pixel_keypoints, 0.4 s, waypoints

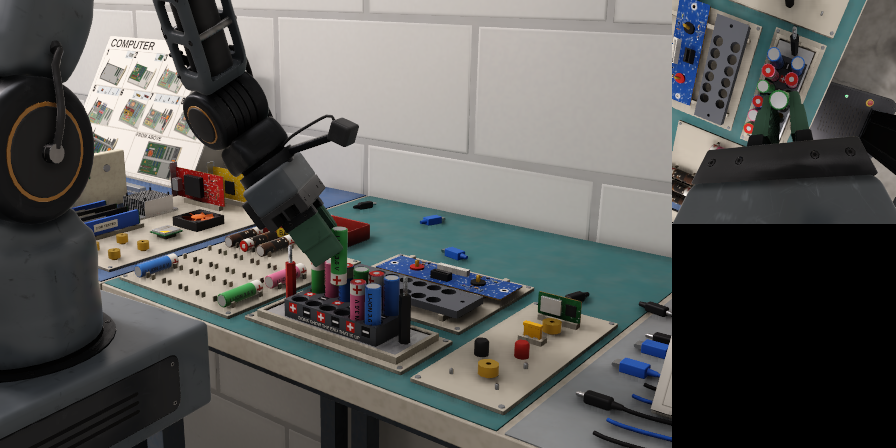R -11 25 962, 58 80 11, -19 27 -95, 16. Base. Camera 1213, -1 -96 -29

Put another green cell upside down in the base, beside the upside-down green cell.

R426443508493564499489573515 B500500500
